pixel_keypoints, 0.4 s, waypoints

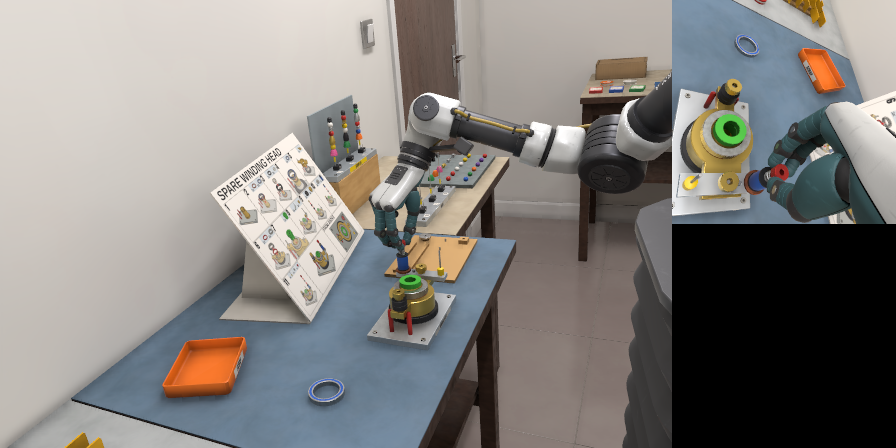R 121 31 1073, 13 92 37, -81 32 -50, 6, tips 15 37 123, 24 58 125, 5 58 124, -10 42 56, -22 42 51. Base. Camera 567, -13 -92 -37

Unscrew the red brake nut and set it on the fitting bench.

R557432500565520501562527497t500510497i499494498m500494497r500500500l501499501 B500500500
